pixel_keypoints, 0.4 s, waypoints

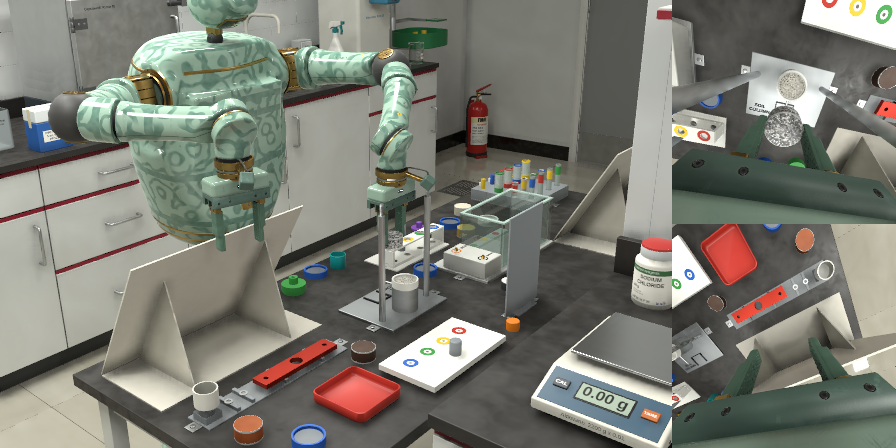R -173 27 1423, 3 94 35, -83 22 -51, 67. L 121 24 1716, 3 93 36, -67 28 -69, 47. Base. Camera 794, -3 -94 -35

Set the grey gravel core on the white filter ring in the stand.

R399426500 L568474492561558494575546489 B500500500
